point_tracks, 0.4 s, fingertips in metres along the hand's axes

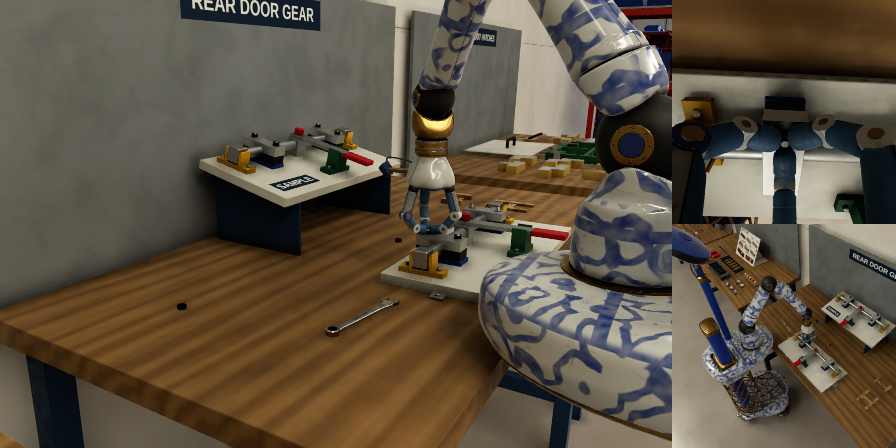R 174 17 1102, 0 96 27, 86 -14 50, 8, tips 0 -11 132, 11 6 132, -10 6 132. Base. Camera 376, 0 -96 -26
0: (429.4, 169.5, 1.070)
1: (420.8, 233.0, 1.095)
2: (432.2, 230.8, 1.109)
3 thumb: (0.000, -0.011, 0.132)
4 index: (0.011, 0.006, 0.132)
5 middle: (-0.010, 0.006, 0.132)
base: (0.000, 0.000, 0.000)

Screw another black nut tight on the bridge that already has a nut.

0: (419.3, 160.0, 1.056)
1: (410.0, 224.9, 1.079)
2: (423.2, 221.9, 1.099)
3 thumb: (0.000, -0.014, 0.132)
4 index: (0.014, 0.008, 0.132)
5 middle: (-0.013, 0.009, 0.132)
